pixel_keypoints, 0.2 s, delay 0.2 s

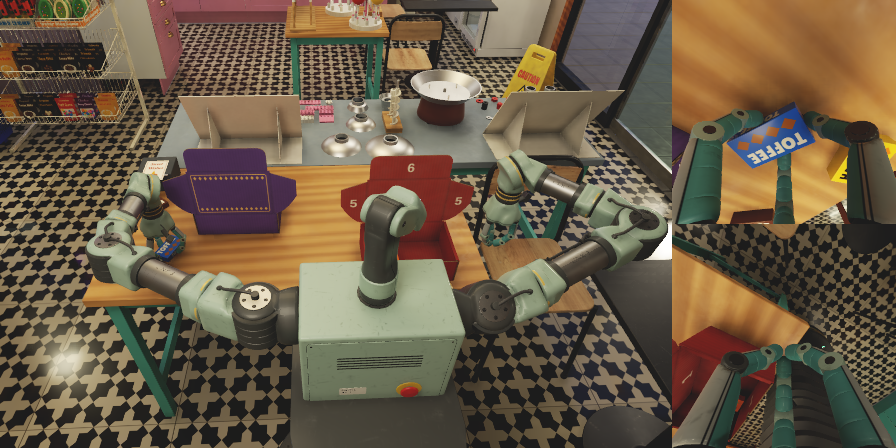R 429 45 1223, -1 74 67, 5 67 -74, 4, tips 0 -10 147, 9 5 146, -8 5 147. L -511 80 1339, -1 74 67, -33 63 -70, 53, tips 0 34 146, 31 -18 146, -31 -17 146. Base. Camera 985, 1 -74 -67

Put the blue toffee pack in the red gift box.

R665473500652517502656529497t500500500i500500500m500500500 L314461449319519456332500449t500492498i489506497m511506497 B500500500
